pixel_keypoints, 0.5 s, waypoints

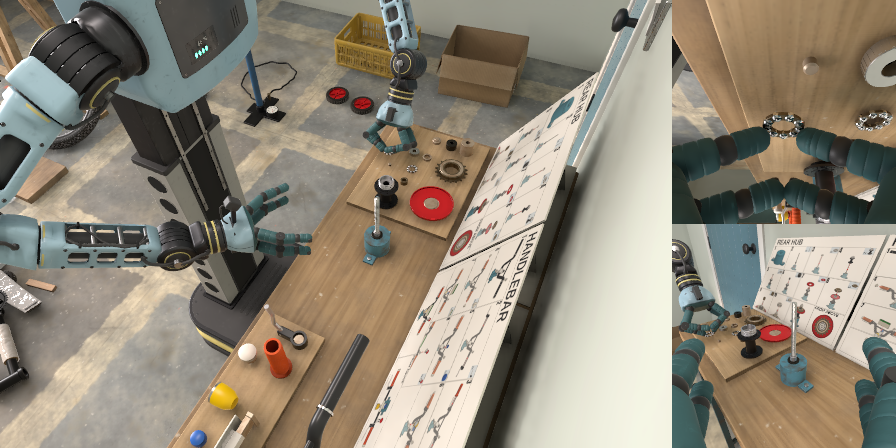R -82 -10 933, 92 -22 31, 37 73 -57, 112, tips 19 -66 131, 19 66 131, -19 66 131, -19 -66 131. L 122 -168 1207, -20 90 39, 88 34 -34, 15, tips 19 15 109, 19 -16 109, -19 -7 105, -19 8 105. Base. Camera 905, -7 -60 -80

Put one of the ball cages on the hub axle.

R394512500446455500468530500t500500500i500500500m500500500r500500500 L562332376545412379538406377t500494497i500510494m500501500r500499500 B500500500
